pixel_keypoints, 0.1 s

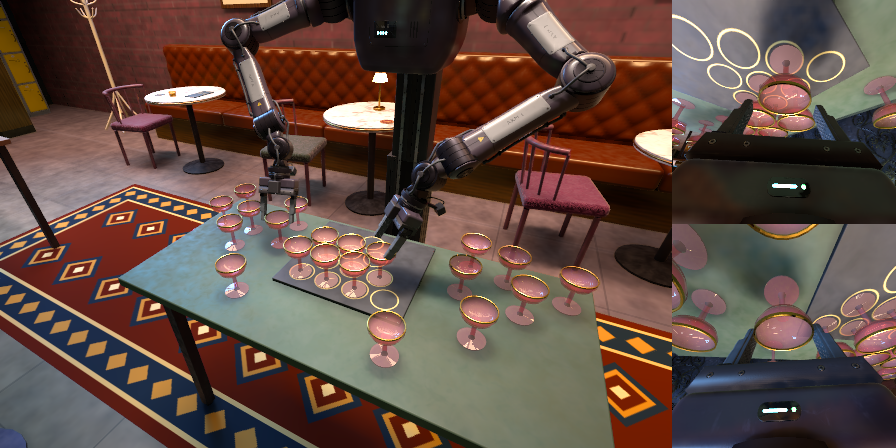R -179 -19 1058, -7 99 15, 97 10 -21, 79. L 125 51 905, -46 79 40, 15 52 -84, 88. Base. Camera 1399, -2 -85 -53

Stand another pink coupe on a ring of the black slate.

R452420499436476499463481500 L582459490566537490554500499 B500500500
